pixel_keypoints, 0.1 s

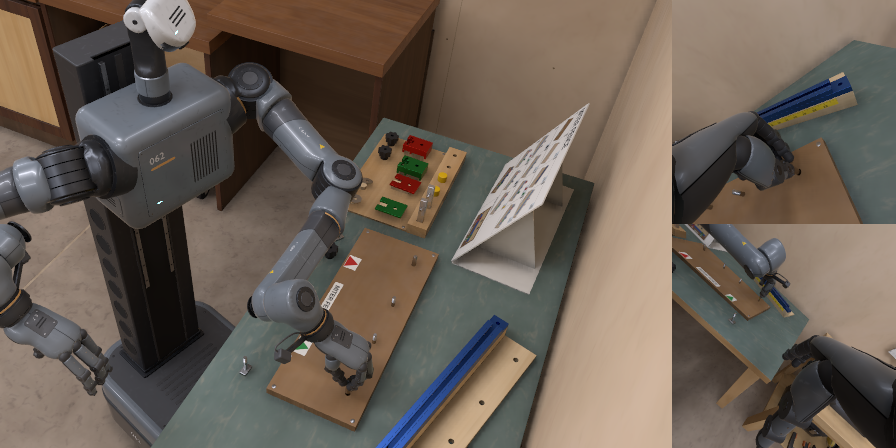R -442 230 1153, -6 71 70, 95 25 -17, 96, tips 17 -13 122, 29 106 123, 6 107 125, -18 107 121. L 23 299 1314, 1 71 71, -98 -15 16, 0, tips 17 -38 123, 24 -54 124, 6 -55 125, -14 -42 57. Camera 1179, 6 -71 -70

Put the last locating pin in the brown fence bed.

R220638500t500500500i500500500m500500500r500500500 L511679502505732502518736501t499495499i501500500m500506497r500500500
